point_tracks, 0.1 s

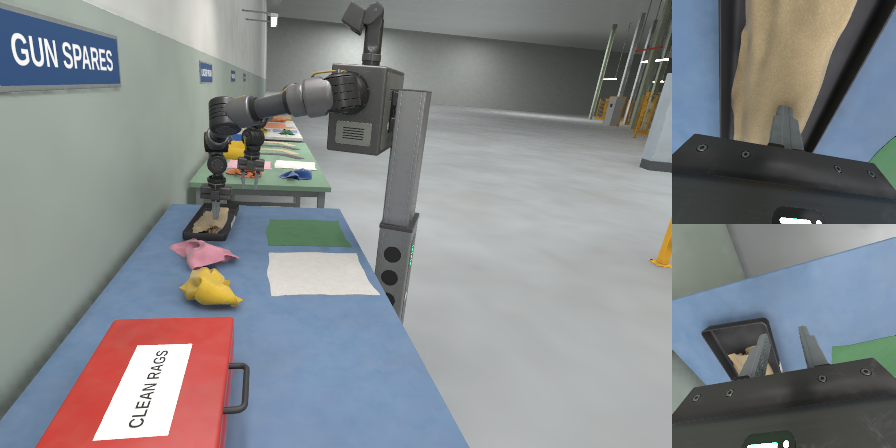R -376 -164 1789, -13 95 27, 98 9 18, 41. L -467 -31 1605, -11 94 31, 98 7 16, 0. Base. Camera 1351, 7 -95 -32
0: (250.5, 157.6, 1.756)
1: (241.2, 184.5, 1.783)
2: (255.5, 185.9, 1.794)
10: (215.6, 185.1, 1.568)
11: (217.4, 215.3, 1.606)
12: (212.1, 214.9, 1.603)
base: (0.000, 0.000, 0.000)

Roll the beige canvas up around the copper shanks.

0: (250.4, 157.6, 1.756)
1: (241.1, 184.5, 1.783)
2: (255.4, 185.9, 1.794)
10: (215.8, 185.7, 1.568)
11: (217.8, 215.8, 1.607)
12: (212.4, 215.5, 1.604)
